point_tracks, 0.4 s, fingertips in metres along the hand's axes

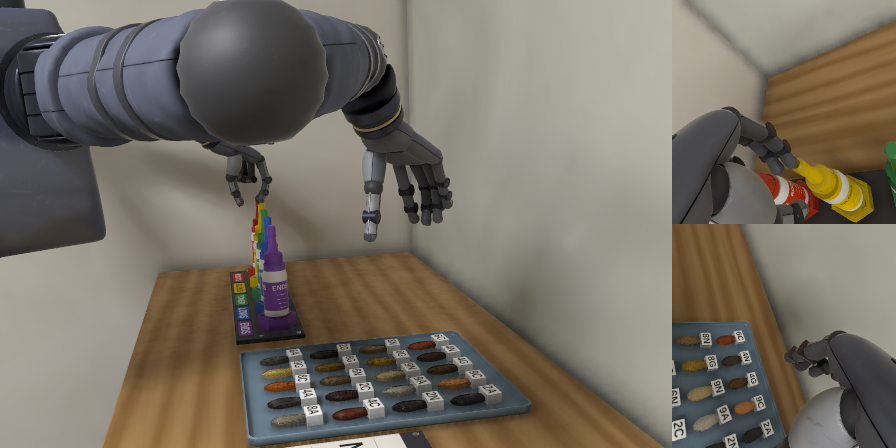R 74 -1 867, 5 98 18, 57 -18 80, 96, tips 15 -12 123, 21 106 124, 4 106 125, -13 107 122, -28 104 102. L -176 -54 1445, 9 98 20, -83 19 -53, 29, tips 15 -24 125, 23 -67 125, 7 -69 125, -10 -40 66, -22 -39 60. Base. Camera 395, -5 -98 -18
0: (391.3, 123.9, 0.845)
1: (369.6, 230.8, 0.821)
2: (417.1, 214.0, 0.914)
3 thumb: (0.015, -0.012, 0.123)
4 index: (0.021, 0.106, 0.124)
5 middle: (0.004, 0.106, 0.125)
6 ring: (-0.013, 0.107, 0.122)
7 little: (-0.028, 0.104, 0.102)
10: (242.4, 138.4, 1.421)
11: (238.5, 198.7, 1.432)
12: (259.8, 194.7, 1.458)
13 thumb: (0.015, -0.024, 0.125)
14 index: (0.023, -0.067, 0.125)
15 middle: (0.007, -0.069, 0.125)
16 ring: (-0.010, -0.040, 0.066)
17 little: (-0.022, -0.039, 0.060)
base: (0.000, 0.000, 0.000)

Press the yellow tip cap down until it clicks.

0: (392.9, 124.1, 0.849)
1: (371.2, 230.3, 0.824)
2: (418.3, 214.0, 0.917)
10: (243.8, 136.9, 1.423)
11: (236.4, 197.0, 1.431)
12: (258.9, 194.2, 1.458)
13 thumb: (0.015, -0.024, 0.124)
14 index: (0.025, -0.073, 0.127)
